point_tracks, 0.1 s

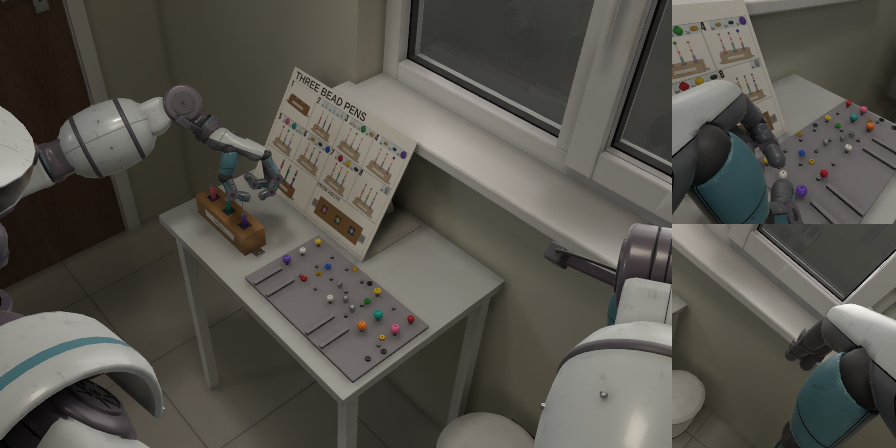R 345 142 811, -1 75 66, 64 -51 58, 119, tips 21 -14 152, 30 130 154, 6 130 155. L -174 -49 1468, 15 98 15, -98 17 -12, 5, tips 24 -40 133, 27 -76 136, 9 -54 93. Base. Camera 1823, 0 -74 -67
0: (658.4, 272.1, 0.731)
1: (601.7, 380.6, 0.770)
2: (647.8, 309.0, 0.851)
3: (0.021, -0.014, 0.152)
4: (0.030, 0.130, 0.154)
5: (0.006, 0.130, 0.155)
10: (244.8, 144.3, 1.451)
11: (248.5, 200.9, 1.467)
12: (259.8, 199.0, 1.470)
13: (0.024, -0.040, 0.133)
14: (0.027, -0.076, 0.136)
15: (0.009, -0.054, 0.093)
base: (0.000, 0.000, 0.000)

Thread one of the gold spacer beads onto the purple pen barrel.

0: (658.5, 272.3, 0.731)
1: (601.7, 380.7, 0.770)
2: (647.9, 309.0, 0.850)
10: (262.9, 160.8, 1.438)
11: (265.1, 216.0, 1.472)
12: (276.5, 214.6, 1.473)
13: (0.024, -0.041, 0.133)
